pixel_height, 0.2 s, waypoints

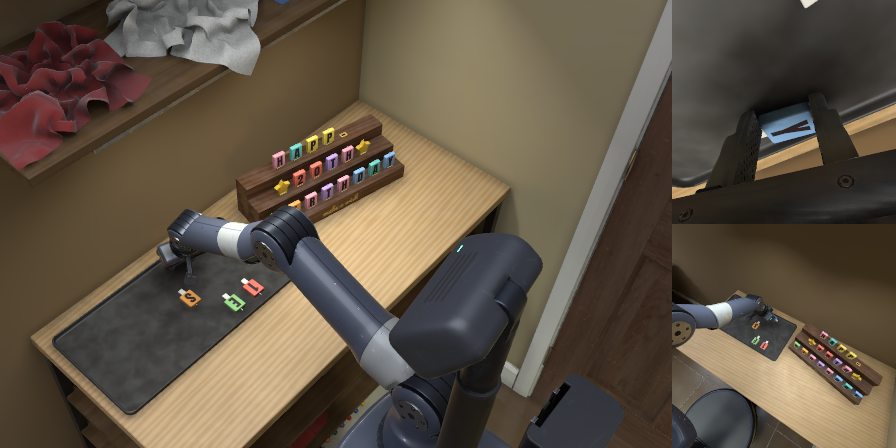R -310 1440 1164, -22 91 36, -85 0 -53, 40. Base. Camera 1461, 3 74 67, 100 -4 0

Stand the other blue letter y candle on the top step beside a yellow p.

R181259021499470500497 B500500500
